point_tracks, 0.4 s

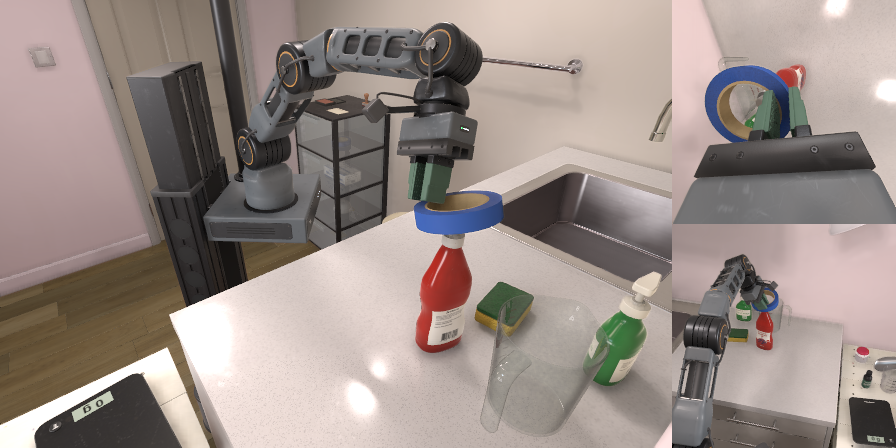R 128 -44 541, -14 99 7, -53 -14 84, 15. Camera 498, -3 -86 -51
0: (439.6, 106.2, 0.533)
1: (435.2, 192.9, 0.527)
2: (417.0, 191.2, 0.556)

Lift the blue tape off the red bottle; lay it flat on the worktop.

0: (441.4, 91.9, 0.523)
1: (432.8, 179.8, 0.523)
2: (422.2, 179.2, 0.539)
